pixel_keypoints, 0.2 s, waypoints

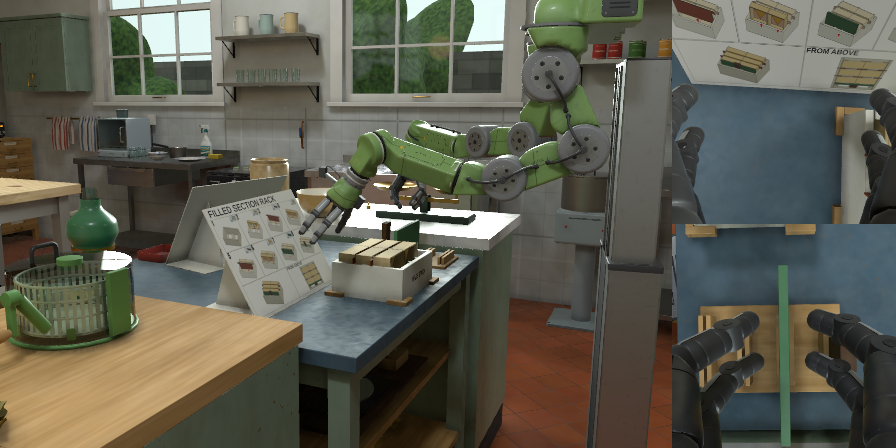R 228 -67 2146, -20 94 -26, -90 -7 43, 34, tips 18 -25 147, 18 25 147, -18 25 147, -18 -25 147. L -36 14 1643, -52 77 38, 41 -17 90, 126, tips 18 71 147, 18 -71 146, -18 -74 146, -18 74 147. Base. Camera 520, 0 -98 -18

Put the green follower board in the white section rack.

R575438504577489504560486505t500501500i500500500m500500500r500500500 L510451500i500500500m500500500r500501500 B500500500
